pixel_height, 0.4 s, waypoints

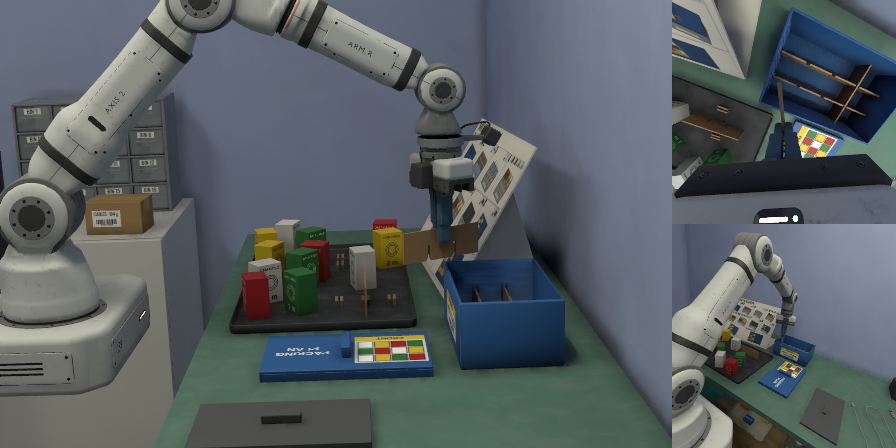R 148 365 1538, 0 100 0, 46 0 -89, 2. Base. Camera 520, -1 22 98, 100 4 0

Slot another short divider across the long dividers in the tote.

R497245149498555505498 B500500500
